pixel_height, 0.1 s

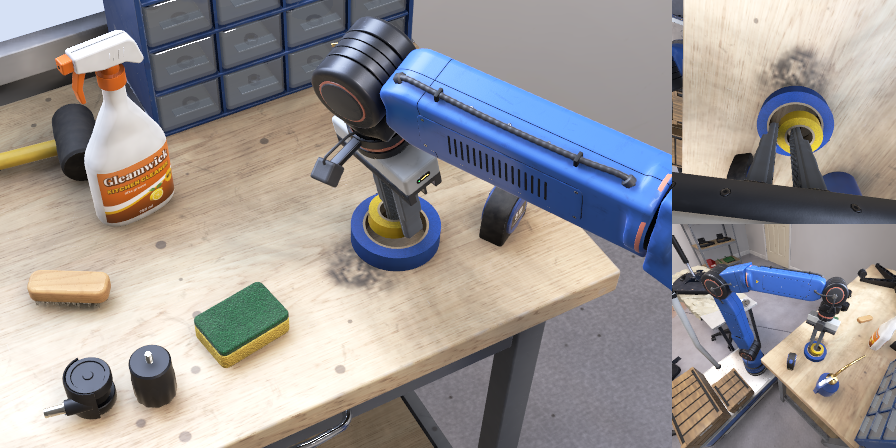R 82 1008 919, 19 97 15, -61 0 79, 17. Camera 1056, 0 74 67, 100 0 0

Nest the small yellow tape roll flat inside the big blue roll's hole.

R402220043500500500483
